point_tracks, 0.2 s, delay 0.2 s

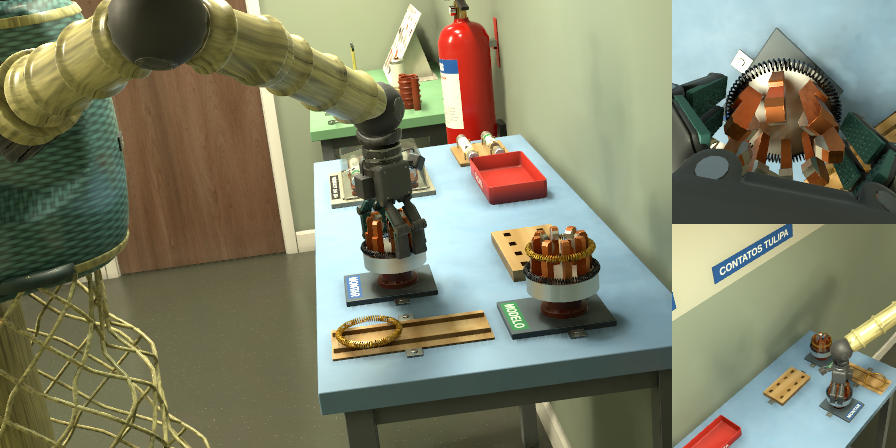R 96 35 1598, 14 94 32, 41 24 -88, 112. Base. Camera 1493, -13 -94 -31
0: (384.2, 174.9, 1.560)
1: (375.4, 234.1, 1.656)
2: (412.0, 254.7, 1.540)
base: (0.000, 0.000, 0.000)

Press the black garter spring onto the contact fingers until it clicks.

0: (383.2, 169.4, 1.557)
1: (374.3, 229.0, 1.654)
2: (411.0, 249.3, 1.537)
